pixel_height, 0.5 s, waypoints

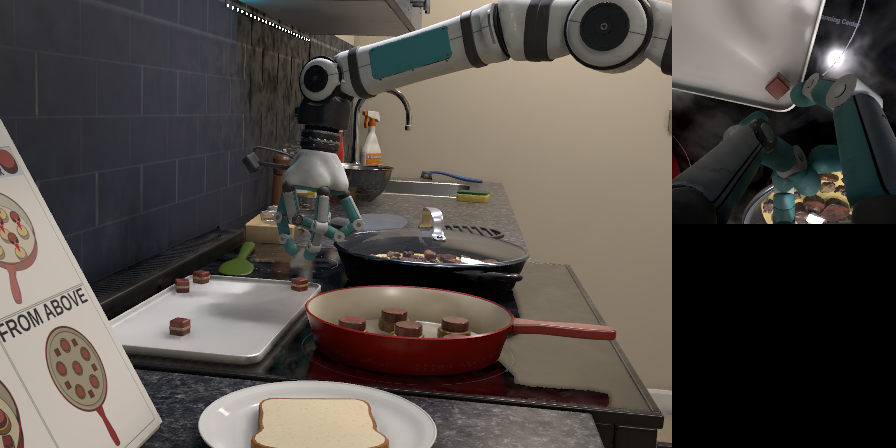R -38 216 1197, -10 99 -8, 79 13 60, 39, tips 0 28 100, 21 -7 146, 16 22 108, -16 22 108, -21 -7 146. Base. Camera 282, 1 15 99, 100 -4 0

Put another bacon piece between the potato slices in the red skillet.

R301250060500503501499t500500500i500500500l500500500 B500500500
